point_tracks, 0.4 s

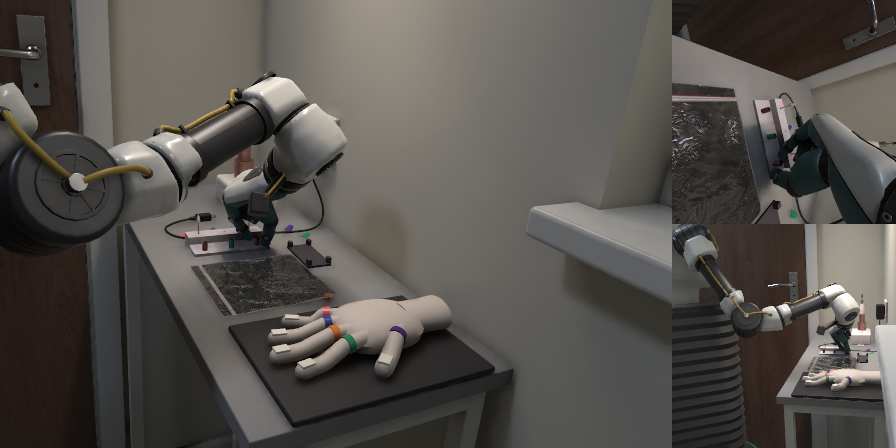R -121 18 881, 4 71 70, -89 -29 35, 6, tips 15 32 124, 16 62 126, 6 43 74, -10 41 66, -22 39 60. Base. Camera 345, 9 -94 -34
0: (243.3, 174.0, 0.797)
1: (262.4, 237.4, 0.876)
2: (248.3, 232.4, 0.885)
3: (0.015, 0.032, 0.124)
4: (0.016, 0.062, 0.126)
5: (0.006, 0.043, 0.074)
6: (-0.010, 0.041, 0.066)
7: (-0.022, 0.039, 0.060)
base: (0.000, 0.000, 0.000)

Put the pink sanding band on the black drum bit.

0: (243.3, 173.9, 0.797)
1: (260.9, 236.8, 0.877)
2: (249.9, 232.9, 0.884)
3: (0.015, 0.037, 0.124)
4: (0.016, 0.056, 0.125)
5: (0.006, 0.043, 0.072)
6: (-0.010, 0.041, 0.064)
7: (-0.021, 0.039, 0.058)
